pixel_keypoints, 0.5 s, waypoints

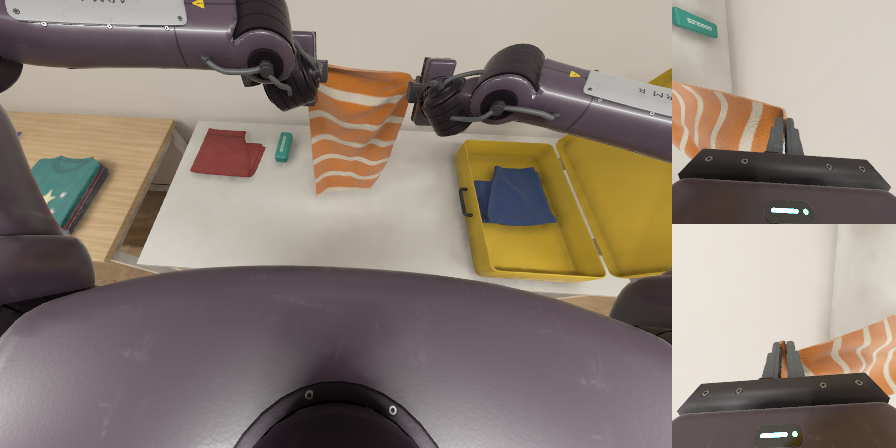R 194 -322 516, 5 -66 75, -3 75 66, 7. L -56 -350 489, 5 -66 75, 3 -75 -67, 3. Base. Head 3 66. Camera 847, 0 -40 -91

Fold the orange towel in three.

R599282490588244464583270480 L463242483473217470474231465 B500500500
